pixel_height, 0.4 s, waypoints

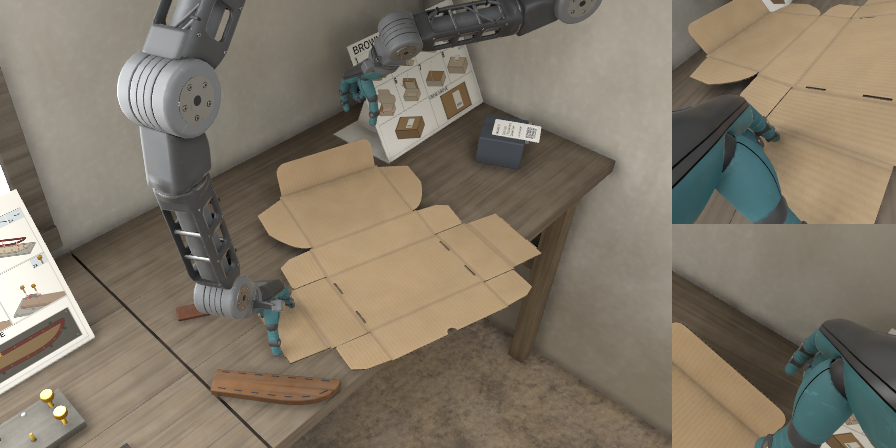R 58 748 1256, 4 100 -6, -64 7 77, 48, tips 16 4 124, 15 91 125, 6 43 74, -10 40 66. L -87 956 835, 26 96 -3, -17 2 -99, 73, tips 15 14 122, 15 -104 124, 6 -43 74, -10 -40 66. Base. Camera 966, 1 65 76, 100 -1 0

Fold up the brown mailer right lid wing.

R395098217497483500500t499499500i500500499m500500500r500500500 L283327003499499502484t496494501i498509503m500499500r499500500 B500500500
